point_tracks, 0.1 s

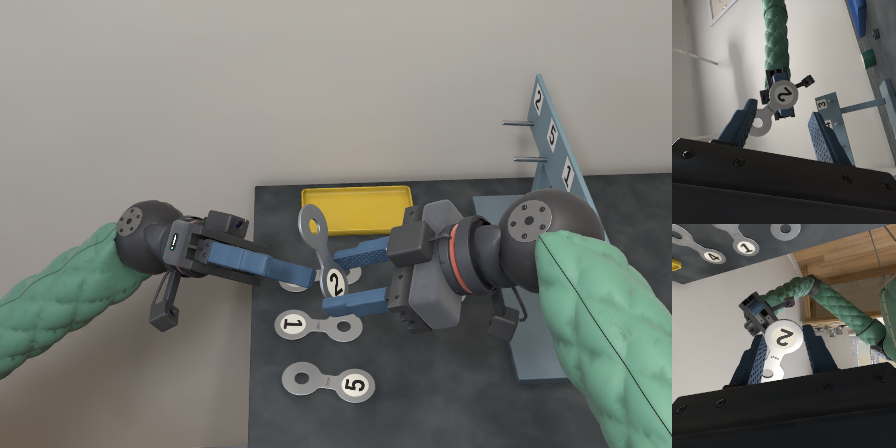R 7 56 788, -82 20 54, -19 79 -58, 44. L -55 48 835, 78 15 -61, 57 22 79, 62. Camera 764, 0 -71 -70
0: (453.3, 259.6, 0.723)
1: (348.2, 254.4, 0.806)
2: (335.9, 309.7, 0.769)
10: (202.3, 249.3, 0.909)
11: (305.6, 276.6, 0.868)
12: (255.5, 262.4, 0.803)

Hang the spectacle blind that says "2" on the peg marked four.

0: (454.6, 259.5, 0.722)
1: (348.5, 258.3, 0.803)
2: (338.0, 305.3, 0.772)
10: (204.6, 250.0, 0.907)
11: (308.3, 277.3, 0.866)
12: (258.3, 263.1, 0.802)
